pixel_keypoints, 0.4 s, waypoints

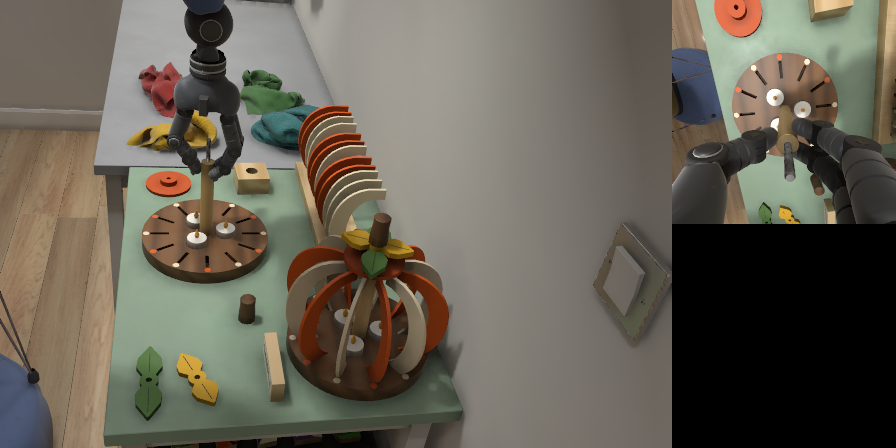R -236 -108 1245, -13 81 57, 99 10 8, 13, tips 0 -18 177, 15 17 178, -15 18 178. Base. Camera 830, 13 -81 -57

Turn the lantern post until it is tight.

R372320501366406505375412497t500508497i500494498m500494498 B500500500
